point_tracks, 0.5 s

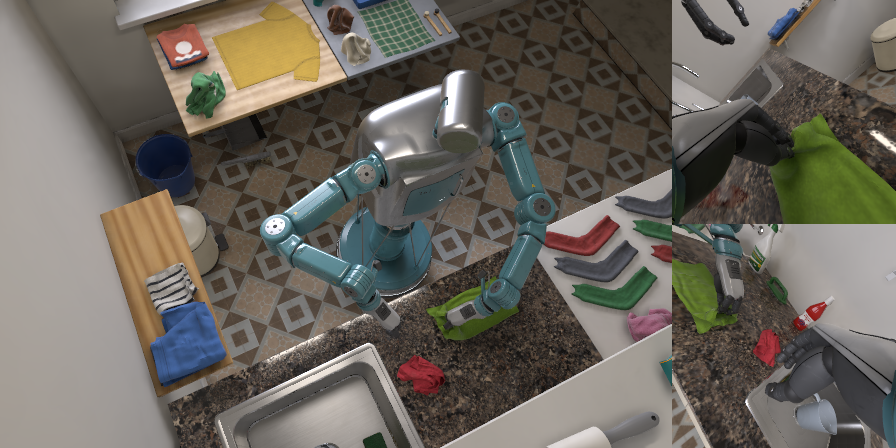R 137 281 1450, -2 40 92, 73 63 -26, 36, tips 15 21 125, 21 72 125, 4 73 125. L 364 307 1606, -8 42 90, 90 -36 25, 0, tips 13 -43 124, 21 -49 125, 4 -50 125. Base. Camera 2539, 3 -40 -92
0: (388.1, 311.4, 1.340)
1: (375.7, 314.7, 1.457)
2: (390.5, 328.1, 1.442)
3: (0.015, 0.021, 0.125)
4: (0.021, 0.072, 0.125)
5: (0.004, 0.073, 0.125)
10: (461.6, 309.7, 1.498)
11: (452.6, 318.6, 1.609)
12: (447.3, 321.1, 1.604)
13: (0.013, -0.043, 0.124)
14: (0.021, -0.049, 0.125)
15: (0.004, -0.050, 0.125)
base: (0.000, 0.000, 0.000)

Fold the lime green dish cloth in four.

0: (388.1, 311.5, 1.340)
1: (375.7, 314.8, 1.457)
2: (390.4, 328.2, 1.443)
4: (0.021, 0.072, 0.126)
10: (474.1, 302.5, 1.481)
11: (461.8, 313.3, 1.589)
12: (456.5, 315.7, 1.583)
13: (0.022, -0.087, 0.094)
14: (0.017, -0.019, 0.106)
15: (0.005, -0.035, 0.115)
